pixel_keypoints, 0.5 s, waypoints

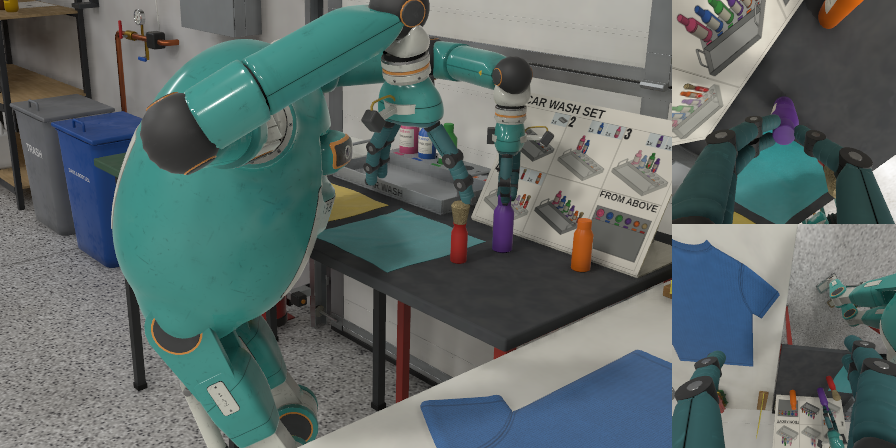R 110 -56 1188, 15 86 48, -75 -22 62, 126, tips 0 -75 146, 12 74 147, -12 74 147. L 335 -58 1767, 1 94 34, -26 33 -91, 16, tips 0 19 145, 12 -12 146, -12 -16 146. Base. Camera 1468, -1 -94 -34

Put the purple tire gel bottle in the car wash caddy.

R572309500 L672345494668438498669432490t500482493i500512496m500517494 B500500500
